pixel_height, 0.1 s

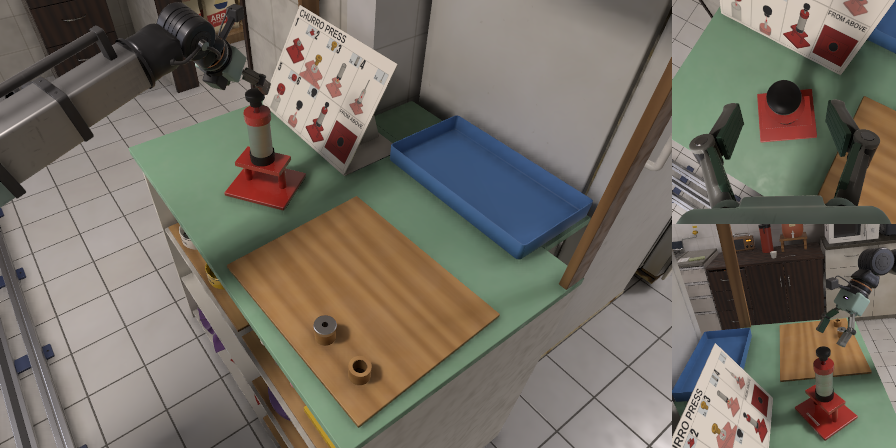R -184 532 944, 26 75 61, 92 0 -40, 79. Base. Camera 833, 0 71 71, 100 0 0

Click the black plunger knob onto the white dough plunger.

R237072337500500500501 B500500500
